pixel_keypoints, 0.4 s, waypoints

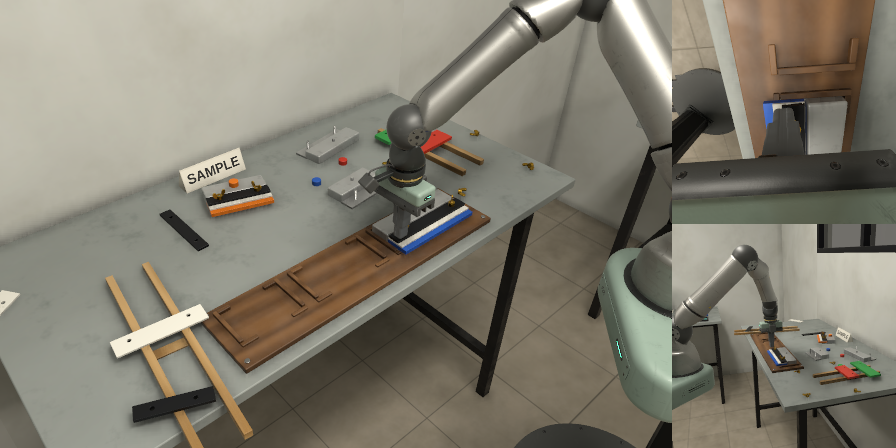R 125 12 1145, 0 79 61, -66 -46 59, 0. Camera 768, 0 -79 -61

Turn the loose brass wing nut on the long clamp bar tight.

R565429501573519490551496511
